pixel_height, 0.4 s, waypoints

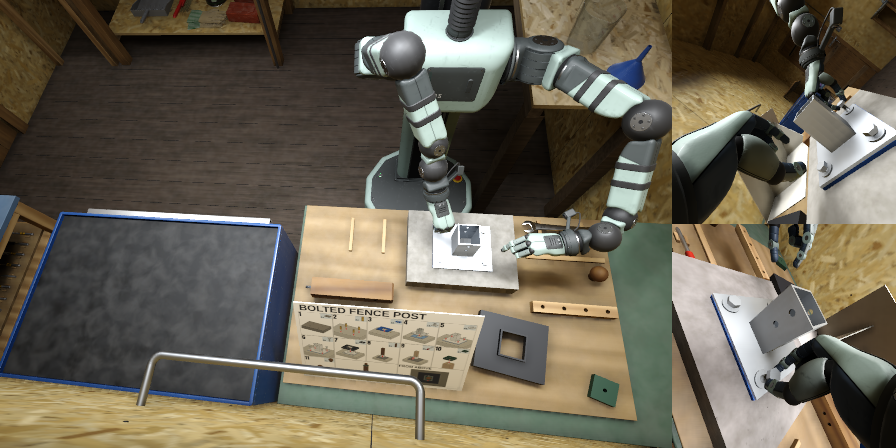R 205 1026 411, -1 100 1, 30 1 -96, 6, tips 14 25 104, 15 49 105, 6 38 52, -9 36 47. L 364 975 318, -61 79 -5, 79 61 5, 20, tips 13 -17 105, 13 -62 105, 6 -37 63, -8 -34 56. Base. Camera 1136, -8 92 39, 100 9 0

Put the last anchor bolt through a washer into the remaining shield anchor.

R439226105500500500494t501515495i501485494m500499501r500499500 L510249162500500500501t500500500i500500500m500500500r500500500 B500500500
